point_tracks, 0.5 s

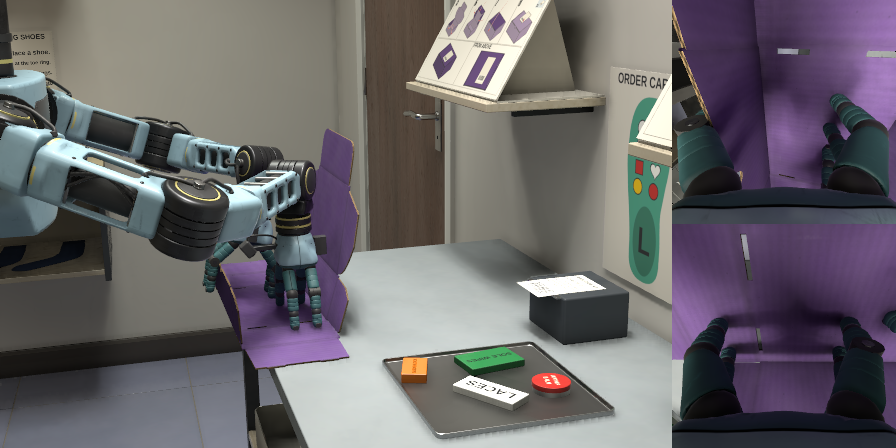R -64 143 1544, 4 97 22, -24 -21 95, 112, tips 19 -66 131, 19 67 131, -19 66 131, -19 -66 131. L -171 110 1641, -17 97 18, 95 11 28, 96, tips 19 56 131, 19 -57 131, -19 -56 131, -19 55 131. Base. Camera 1326, -3 -97 -24
0: (293.4, 238.9, 1.517)
1: (305.2, 320.1, 1.481)
2: (289.3, 296.9, 1.606)
3: (0.019, -0.066, 0.131)
4: (0.019, 0.067, 0.131)
5: (-0.019, 0.066, 0.131)
6: (-0.019, -0.066, 0.131)
10: (249.5, 219.5, 1.619)
11: (270.8, 287.4, 1.658)
12: (207.3, 281.4, 1.625)
13: (0.019, 0.056, 0.131)
14: (0.019, -0.057, 0.131)
15: (-0.019, -0.056, 0.131)
16: (-0.019, 0.055, 0.131)
base: (0.000, 0.000, 0.000)

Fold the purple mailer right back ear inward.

0: (302.1, 244.5, 1.426)
1: (315.2, 330.6, 1.386)
2: (296.9, 307.7, 1.511)
3: (0.019, -0.065, 0.131)
4: (0.019, 0.066, 0.131)
6: (-0.019, -0.065, 0.131)
10: (250.5, 223.8, 1.622)
11: (270.5, 291.3, 1.660)
12: (209.5, 285.7, 1.628)
14: (0.019, -0.052, 0.133)
15: (-0.019, -0.052, 0.133)
16: (-0.019, 0.056, 0.131)
